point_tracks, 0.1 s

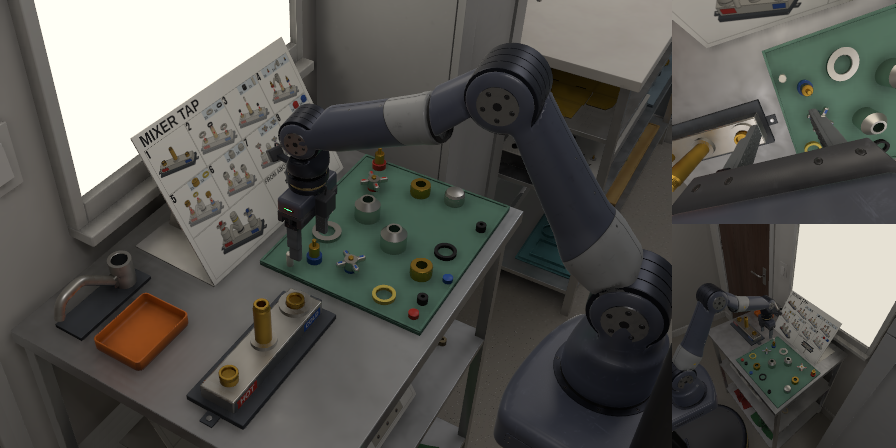R -46 27 1439, 0 75 66, 52 -56 64, 71. Base. Camera 1917, 1 -76 -65
0: (306.7, 183.6, 1.360)
1: (293.3, 253.9, 1.410)
2: (322.2, 223.7, 1.468)
base: (0.000, 0.000, 0.000)

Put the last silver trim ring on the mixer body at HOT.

0: (315.7, 164.8, 1.406)
1: (302.1, 233.5, 1.455)
2: (329.8, 205.0, 1.514)
